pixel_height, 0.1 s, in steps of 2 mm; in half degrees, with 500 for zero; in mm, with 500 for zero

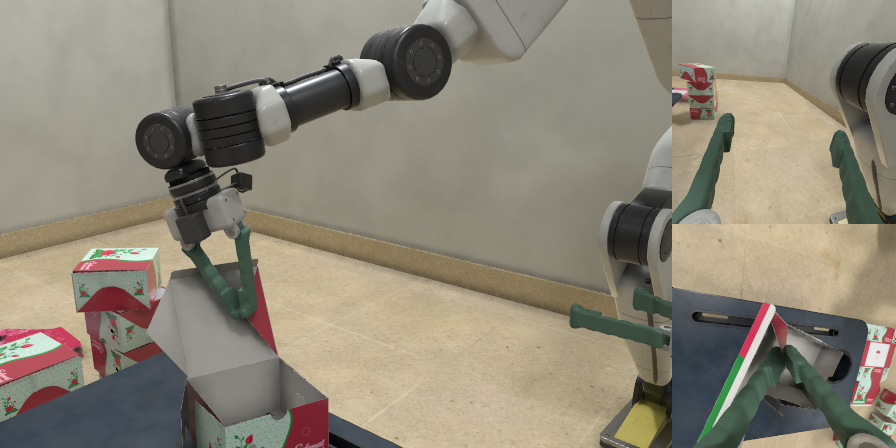R -132 352 803, 32 95 -4, 88 -32 -35, 0. L 391 368 829, -50 7 86, 87 3 50, 124. Camera 746, 0 28 96, 100 1 0

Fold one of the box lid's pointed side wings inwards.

R238308195506514496500 L610307189
